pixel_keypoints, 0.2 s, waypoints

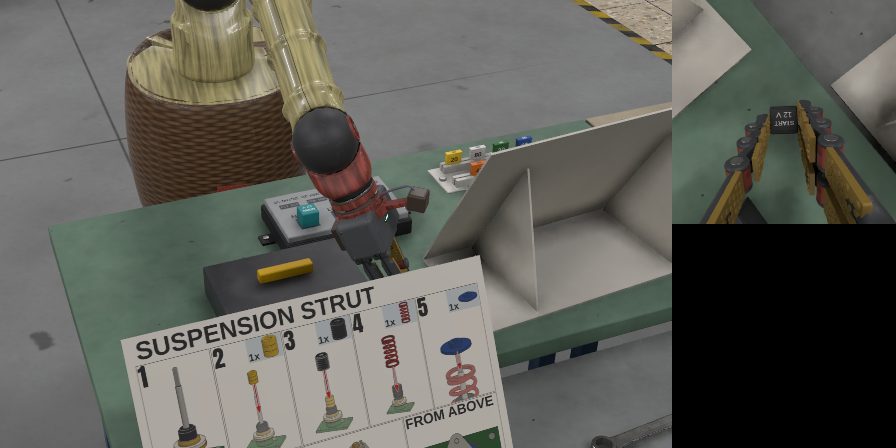R 107 118 1407, 44 80 41, -25 55 -80, 27. Camera 1745, 0 -83 -55

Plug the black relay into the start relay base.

R542496490580598482577612497
